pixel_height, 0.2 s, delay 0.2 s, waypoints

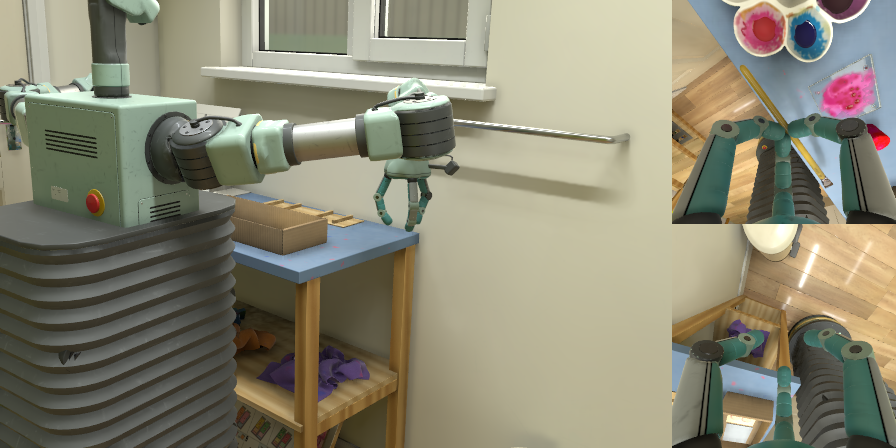R 149 358 1382, 0 100 -1, -77 -1 -64, 52, tips 0 -35 147, 30 17 147, -29 17 147. L -676 400 1998, 0 100 0, 66 -1 75, 3, tips 0 13 132, 6 -4 132, -5 -5 133. Base. Camera 483, 1 26 97, 100 -2 0

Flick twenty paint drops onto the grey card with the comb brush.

R404219125501501500501t500500500i500500500m500500500 L099171088501506500497t500491494i488507490m512509489 B500500500
